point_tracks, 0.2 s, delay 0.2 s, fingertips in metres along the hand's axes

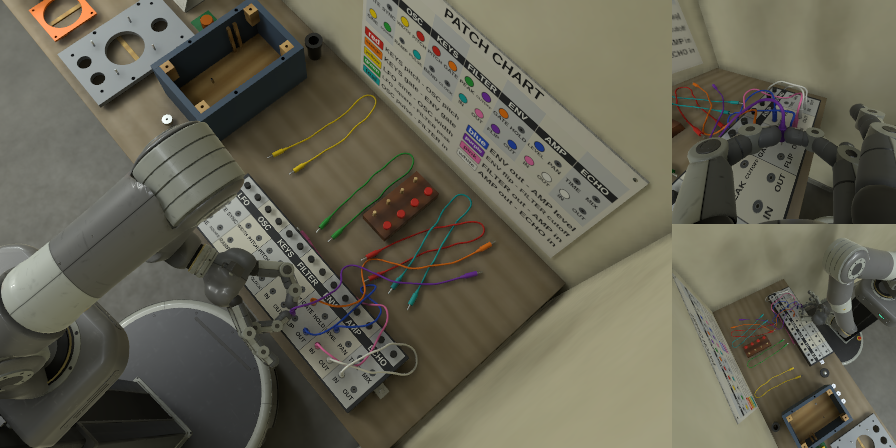R -85 167 1068, 84 52 17, -46 84 -29, 3, tips 0 -16 159, 30 95 176, 0 10 161, -30 95 177. Base. Camera 1184, -2 -32 -95
0: (235.0, 279.3, 1.048)
1: (293.0, 306.2, 1.072)
2: (287.1, 316.8, 1.065)
3 thumb: (0.000, -0.016, 0.159)
4 index: (0.030, 0.095, 0.176)
5 middle: (0.000, 0.010, 0.161)
6 ring: (-0.030, 0.095, 0.177)
base: (0.000, 0.000, 0.000)

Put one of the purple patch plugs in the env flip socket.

0: (236.4, 280.6, 1.062)
1: (292.9, 308.1, 1.086)
2: (287.8, 317.3, 1.080)
3 thumb: (0.000, 0.003, 0.146)
5 middle: (0.000, -0.019, 0.139)
